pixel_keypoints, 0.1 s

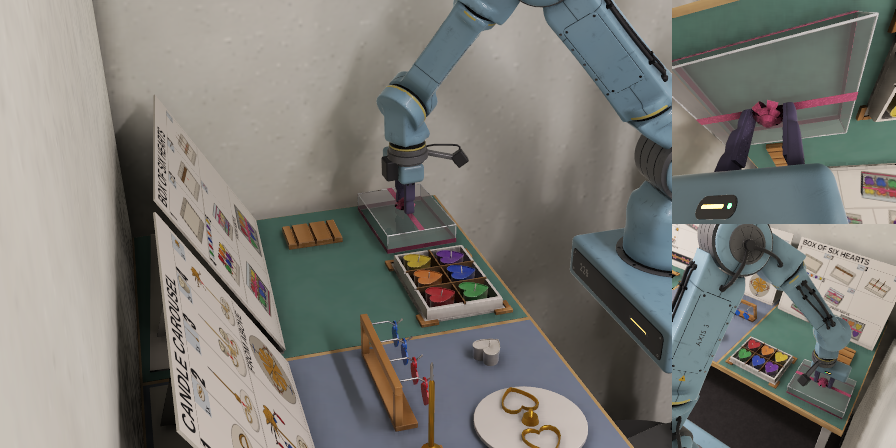R 128 -33 1567, 5 89 46, 26 43 -86, 33. Camera 745, -4 -89 -46

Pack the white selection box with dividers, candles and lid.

R570377500567464497575478502
